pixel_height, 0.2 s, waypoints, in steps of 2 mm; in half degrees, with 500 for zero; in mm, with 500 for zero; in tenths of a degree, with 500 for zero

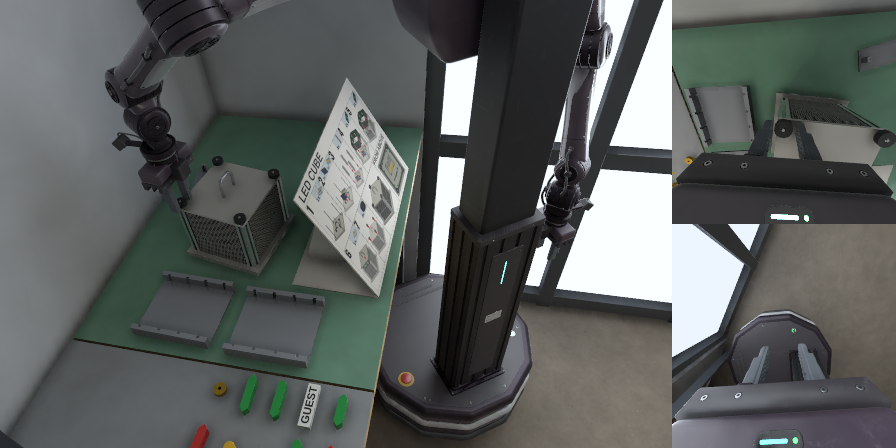R 492 1132 948, 0 100 0, 38 0 -93, 40. L -393 738 806, 0 100 0, 37 0 93, 33. Base. Camera 1724, -6 72 69, 100 8 0

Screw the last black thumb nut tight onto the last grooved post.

R545249296 L180199493500500500467 B500500500
